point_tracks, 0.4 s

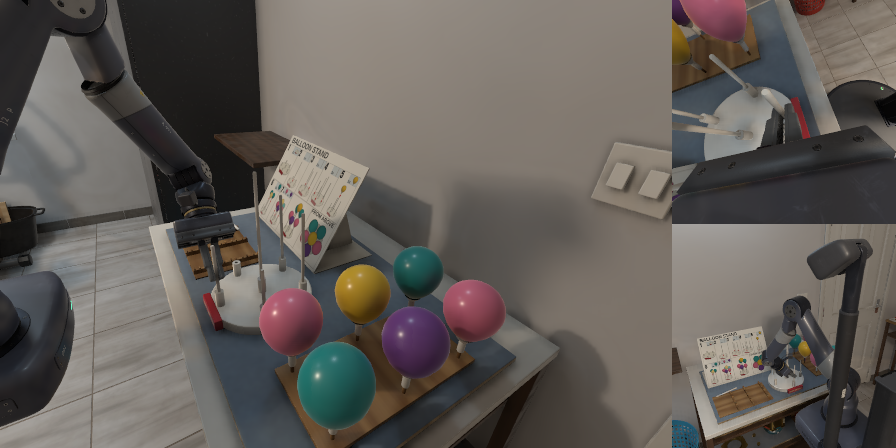R -241 101 645, 33 92 -22, -86 19 -48, 6. Base. Camera 1340, 5 -89 -45
0: (201.1, 218.5, 0.670)
1: (221.8, 271.4, 0.651)
2: (208.6, 274.9, 0.639)
base: (0.000, 0.000, 0.000)

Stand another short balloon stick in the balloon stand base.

0: (201.8, 223.6, 0.675)
1: (221.1, 276.7, 0.654)
2: (210.8, 279.4, 0.644)
base: (0.000, 0.000, 0.001)
